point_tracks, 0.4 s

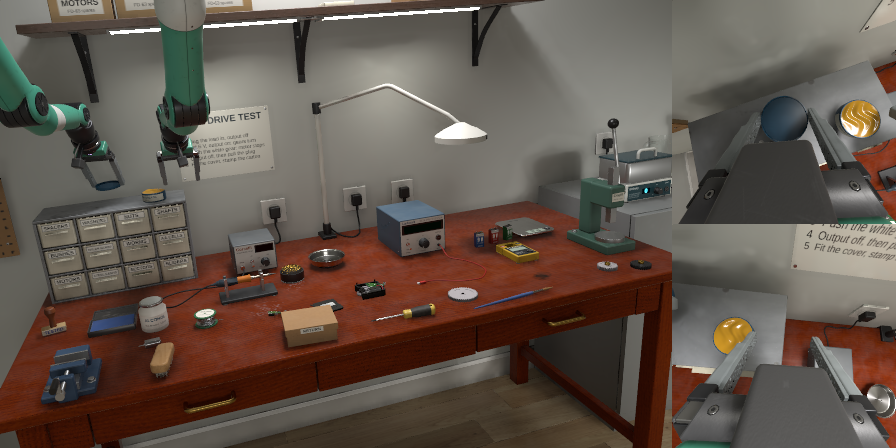R -446 -132 1610, -12 60 79, 95 -16 26, 80. L -654 -121 1599, 4 63 77, 100 -8 2, 69. Base. Camera 601, -8 -95 -29
0: (176.0, 147.9, 1.515)
1: (162.6, 179.7, 1.597)
2: (198.0, 174.9, 1.624)
10: (90.7, 150.1, 1.506)
11: (122.1, 179.6, 1.600)
12: (90.9, 182.1, 1.599)
base: (0.000, 0.000, 0.000)

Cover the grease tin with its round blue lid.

0: (201.2, 143.9, 1.540)
1: (191.0, 174.6, 1.631)
2: (225.4, 170.6, 1.643)
10: (120.8, 148.6, 1.507)
11: (153.1, 178.6, 1.592)
12: (124.7, 180.2, 1.604)
